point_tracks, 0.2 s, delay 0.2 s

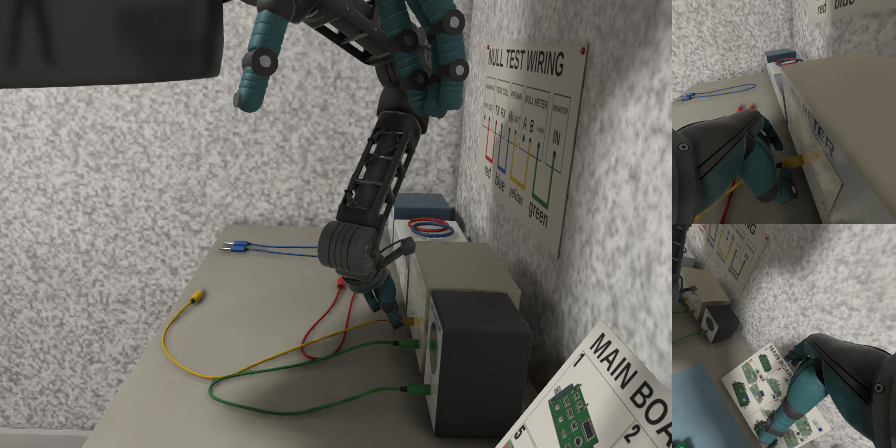R 5 -81 367, -1 99 17, 93 -5 35, 96, tips 15 -12 123, 21 106 124, 4 106 125, -13 107 122. L 107 165 1025, 41 86 30, 5 30 -95, 17, tips 16 -25 106, 18 -68 108, 7 -45 69, -10 -40 63. Base. Camera 495, 2 -96 -30
0: (344.4, -116.0, 0.347)
1: (250.5, 90.7, 0.346)
2: (424.7, 95.4, 0.387)
3: (0.015, -0.012, 0.123)
4: (0.021, 0.106, 0.124)
5: (0.004, 0.106, 0.125)
6: (-0.013, 0.107, 0.122)
10: (369.6, 259.6, 0.989)
11: (398.3, 323.0, 1.007)
12: (395.2, 313.3, 1.042)
13: (0.016, -0.025, 0.106)
14: (0.018, -0.068, 0.108)
15: (0.007, -0.045, 0.069)
16: (-0.010, -0.040, 0.063)
base: (0.000, 0.000, 0.000)

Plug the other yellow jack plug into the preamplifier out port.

0: (344.7, -116.1, 0.347)
1: (250.8, 90.5, 0.346)
2: (425.0, 95.2, 0.387)
10: (322.6, 243.0, 0.988)
11: (352.8, 304.6, 1.014)
12: (348.6, 296.2, 1.046)
13: (0.017, -0.026, 0.107)
15: (0.007, -0.043, 0.074)
16: (-0.010, -0.040, 0.066)
